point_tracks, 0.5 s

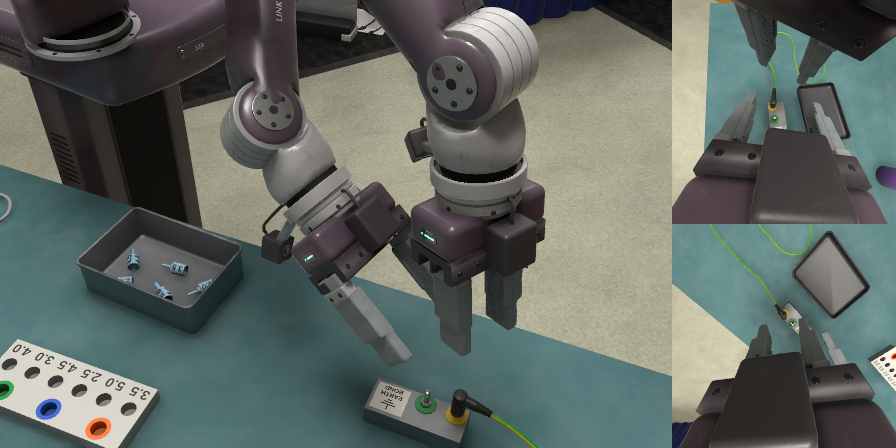R 119 82 595, 11 84 53, -84 36 -41, 40. L 74 87 636, 62 78 4, -62 53 -58, 73. Camera 638, 0 -74 -67
0: (477.1, 197.6, 0.532)
1: (504.0, 306.4, 0.608)
2: (450.0, 336.6, 0.583)
10: (334.4, 215.6, 0.631)
11: (388.3, 353.3, 0.609)
12: (445.9, 290.5, 0.663)

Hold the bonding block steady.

0: (469.8, 238.7, 0.560)
1: (496.4, 337.9, 0.635)
2: (444.6, 368.0, 0.611)
10: (333.9, 248.6, 0.660)
11: (385.4, 381.4, 0.637)
12: (440.9, 319.0, 0.691)
